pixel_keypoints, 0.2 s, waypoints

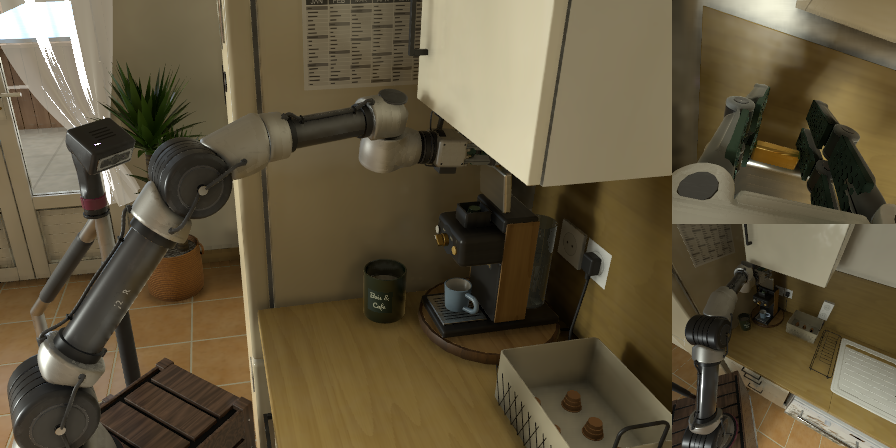R 326 -150 1201, 97 -2 23, 21 43 -88, 39. Camera 817, -1 -90 -44

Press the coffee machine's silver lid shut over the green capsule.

R593390498645383496656397501
